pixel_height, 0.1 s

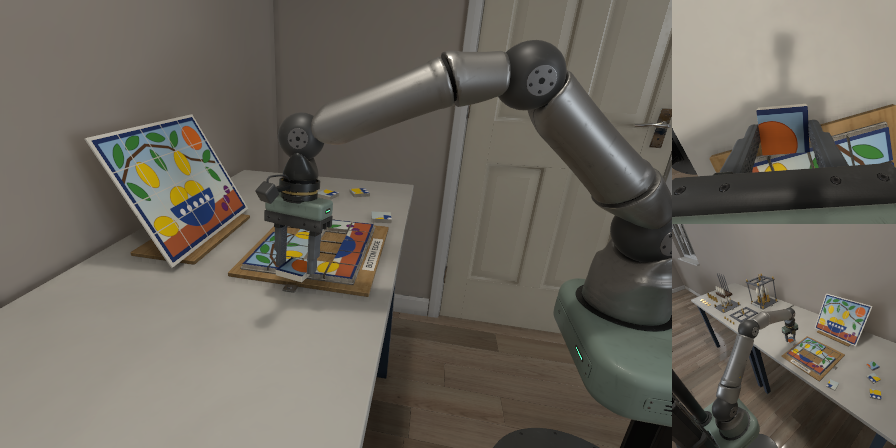R -64 346 650, -5 99 -9, -90 0 43, 53. Base. Camera 415, 1 38 92, 100 -2 0

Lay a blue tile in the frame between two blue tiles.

R295246072500528500487 B500500500
